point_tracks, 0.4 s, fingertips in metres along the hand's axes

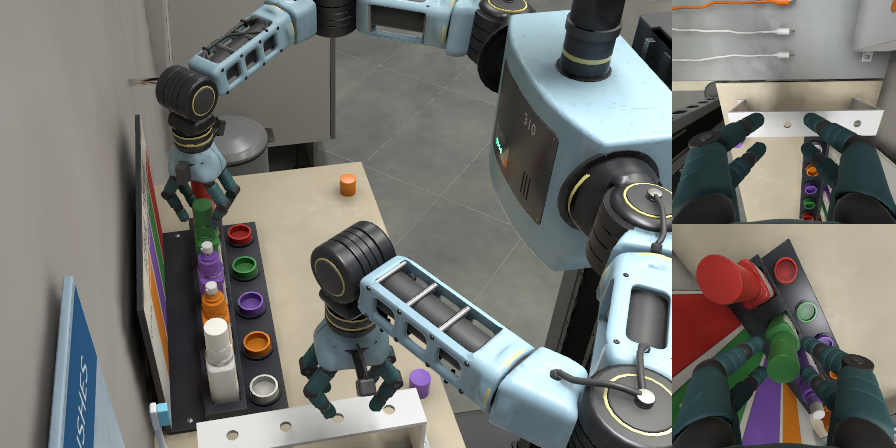R -214 -22 1286, 0 75 66, 95 21 -24, 38, tips 19 -28 132, 19 25 131, -19 26 131, -19 -26 131. L 17 205 964, -1 75 66, -99 11 -13, 40, tips 19 28 131, 19 -28 131, -19 -28 131, -19 28 131. Base. Camera 1789, 0 -75 -66
0: (194.1, 149.2, 1.207)
1: (186.7, 205.9, 1.293)
2: (218.9, 213.4, 1.279)
3 thumb: (0.019, -0.028, 0.132)
4 index: (0.019, 0.025, 0.131)
5 middle: (-0.019, 0.026, 0.131)
6 ring: (-0.019, -0.026, 0.131)
10: (350.6, 325.9, 0.885)
11: (324.3, 395.5, 0.960)
12: (372.9, 388.8, 0.968)
13 thumb: (0.019, 0.028, 0.131)
14 index: (0.019, -0.028, 0.131)
15 middle: (-0.019, -0.028, 0.131)
16 ring: (-0.019, 0.028, 0.131)
base: (0.000, 0.000, 0.000)

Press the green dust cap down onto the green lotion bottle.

0: (194.4, 152.2, 1.212)
1: (181.3, 207.2, 1.300)
2: (225.2, 217.4, 1.281)
3 thumb: (0.019, -0.037, 0.131)
4 index: (0.019, 0.037, 0.131)
5 middle: (-0.019, 0.037, 0.131)
6 ring: (-0.019, -0.038, 0.131)
10: (350.7, 325.9, 0.885)
11: (324.4, 395.4, 0.960)
12: (372.9, 388.7, 0.967)
13 thumb: (0.018, 0.028, 0.131)
